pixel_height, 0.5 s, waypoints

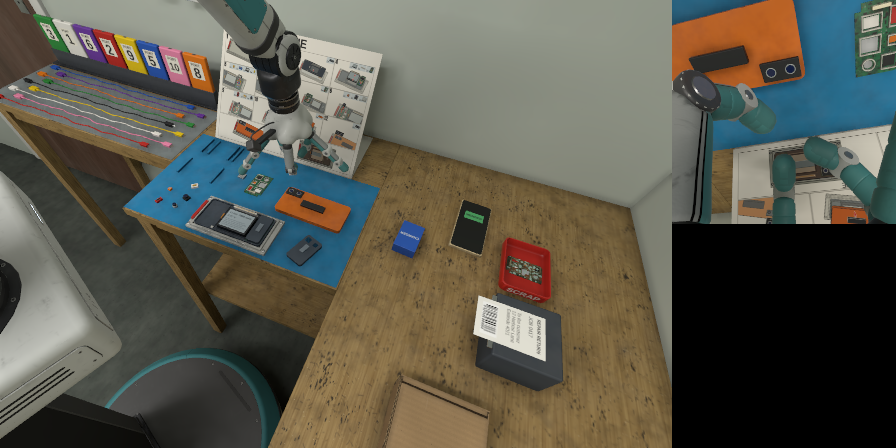R -72 506 576, 8 100 4, -1 -4 100, 30, tips 0 -23 132, 112 -37 129, 14 19 133, -14 19 133, -113 -37 129. Base. Camera 604, 3 79 62, 100 -4 0

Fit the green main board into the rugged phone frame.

R258165048494475508501t500500500i500500500m499499500r500500500l500499500 B500500500
